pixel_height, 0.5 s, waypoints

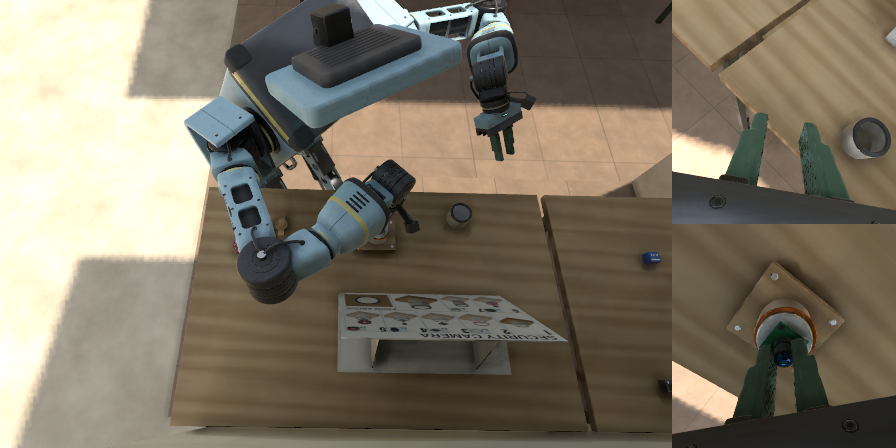R 134 913 415, 0 100 1, -64 1 -76, 15. L 461 860 594, 37 73 -57, -84 0 -55, 28. Base. Camera 1016, 2 91 41, 100 -2 0

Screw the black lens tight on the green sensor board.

R379222102500623501495 L504152156
